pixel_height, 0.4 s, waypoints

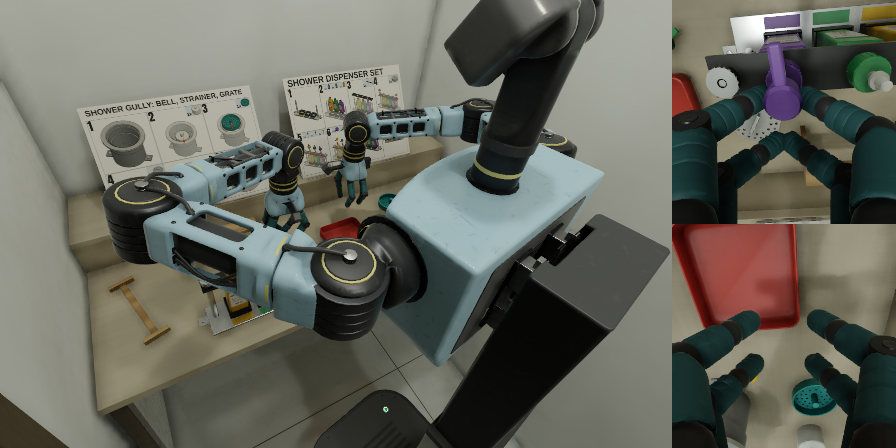R 79 647 850, 0 100 0, -43 0 90, 31, tips 18 -24 131, 19 24 131, -19 24 131, -19 -24 131. L -84 595 626, 0 100 0, -91 0 -41, 15, tips 19 15 130, 19 -16 131, -19 -5 128, -19 5 128. Base. Camera 778, 4 66 75, 100 -6 0

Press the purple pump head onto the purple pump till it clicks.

R349196131500500500501t500500500i500500500m500500500r500500500 L285236173500500500486t500479490i500535480m500524485r500476484 B500500500
